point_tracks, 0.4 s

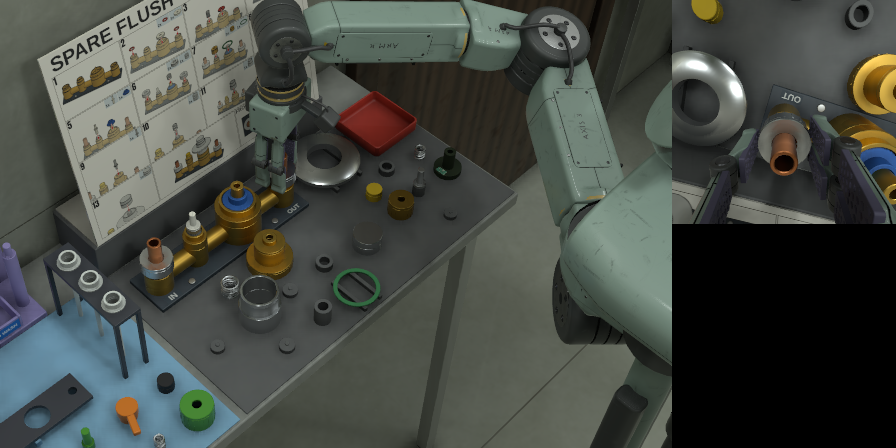R -80 -83 1602, -4 65 76, -45 67 -59, 44. Camera 1246, 4 -65 -76
0: (279.6, 103.8, 1.511)
1: (290.0, 150.8, 1.621)
2: (268.5, 179.2, 1.583)

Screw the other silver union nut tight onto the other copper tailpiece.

0: (279.4, 103.1, 1.510)
1: (298.9, 162.4, 1.605)
2: (259.7, 166.2, 1.598)
